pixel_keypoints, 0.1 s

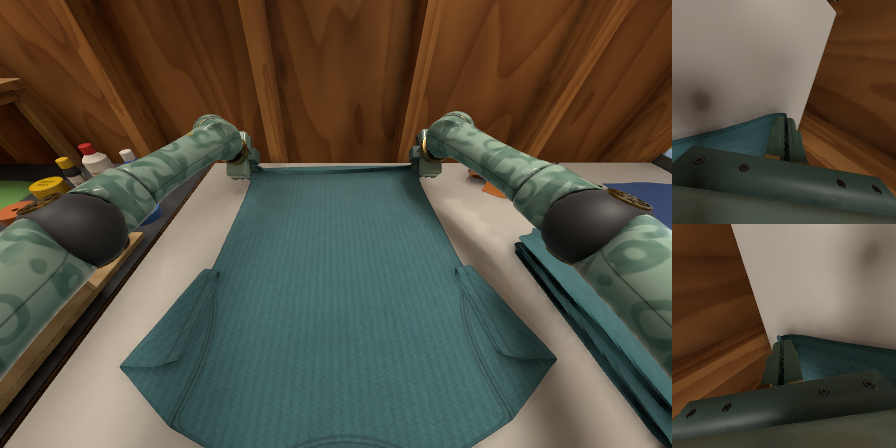R 233 -170 696, 0 6 100, -1 100 -6, 3. L -243 -165 699, 1 7 100, 0 -100 7, 3. Base. Head 0 43. Camera 1202, 0 -73 -68

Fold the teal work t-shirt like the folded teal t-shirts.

R595390501578408500578416501 L400393500417407500417423499 B500500500
